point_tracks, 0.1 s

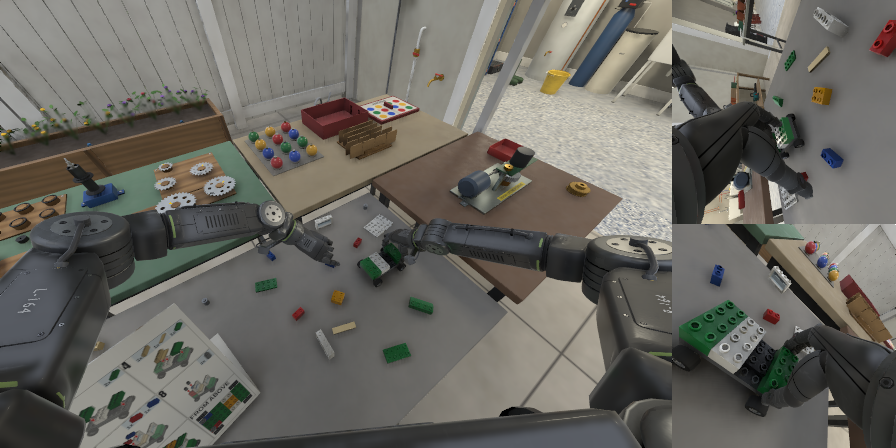R 183 92 751, 0 66 75, -55 -63 55, 57, tips 13 5 105, 20 75 105, 6 75 105, -8 36 47, -18 35 43. L -33 86 674, 34 24 91, -77 -48 42, 60, tips 13 11 103, 13 -87 105, 5 -37 63, -8 -34 56, -18 -32 50. Base. Head -4 49. Camera 1431, 0 -66 -75
0: (401.0, 227.4, 0.661)
1: (401.6, 260.8, 0.730)
2: (384.8, 243.8, 0.772)
3: (0.013, 0.005, 0.105)
4: (0.020, 0.075, 0.105)
5: (0.006, 0.075, 0.105)
6: (-0.008, 0.036, 0.047)
7: (-0.018, 0.035, 0.043)
10: (303.7, 247.0, 0.565)
11: (313.0, 246.0, 0.691)
12: (334.2, 261.1, 0.657)
13: (0.013, 0.011, 0.103)
14: (0.013, -0.087, 0.105)
15: (0.005, -0.037, 0.063)
16: (-0.008, -0.034, 0.056)
17: (-0.018, -0.032, 0.050)
base: (0.000, 0.000, 0.000)
head: (-0.074, 0.852)

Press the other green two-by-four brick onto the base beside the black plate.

0: (400.7, 229.5, 0.667)
1: (399.8, 260.9, 0.740)
2: (386.2, 247.1, 0.774)
3: (0.016, 0.046, 0.095)
4: (0.019, 0.055, 0.103)
5: (0.004, 0.055, 0.100)
10: (325.3, 255.0, 0.577)
11: (335.6, 251.8, 0.701)
12: (354.8, 269.6, 0.662)
13: (0.012, 0.010, 0.104)
14: (0.013, -0.088, 0.104)
15: (0.005, -0.036, 0.063)
17: (-0.019, -0.032, 0.050)
base: (0.000, 0.000, -0.001)
